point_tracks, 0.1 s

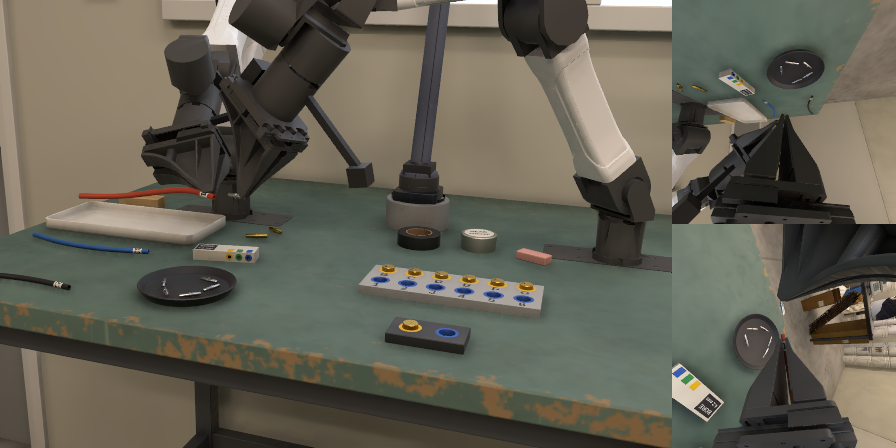R -151 -43 861, -3 73 -68, -29 -66 -70, 5. L -101 -40 819, -62 66 43, -56 2 -83, 3. Camera 309, 2 -96 -27
0: (223.0, 122.9, 0.943)
1: (213.6, 194.2, 0.870)
2: (204.9, 179.5, 0.853)
10: (309.6, 111.4, 0.767)
11: (239.3, 187.4, 0.809)
12: (252.5, 187.9, 0.828)

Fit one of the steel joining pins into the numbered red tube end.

0: (225.0, 121.2, 0.940)
1: (216.0, 192.2, 0.867)
2: (207.8, 178.1, 0.850)
10: (306.0, 113.9, 0.770)
11: (237.0, 189.4, 0.813)
12: (248.7, 189.8, 0.830)
